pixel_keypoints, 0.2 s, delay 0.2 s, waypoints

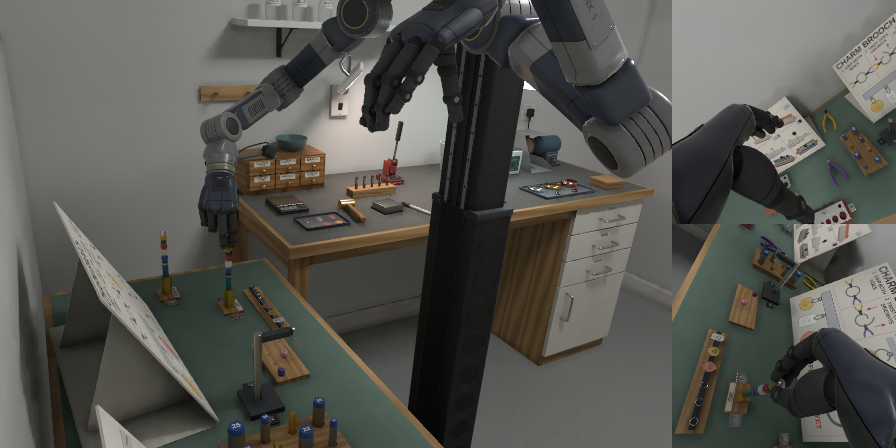R -226 34 1144, -5 93 37, 14 37 -92, 3, tips 15 37 124, 23 55 125, 7 56 126, -10 42 57, -22 41 52. L 88 -122 614, -5 93 36, 88 -13 45, 96, tips 15 12 123, 21 -106 124, 4 -106 125, -13 -107 122, -28 -104 102. Base. Camera 617, 5 -93 -36

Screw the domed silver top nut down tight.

R391443499394522497391526502t501507498i500497499m499496498r500500500l501500501 L589164500617333499533339499 B500500500
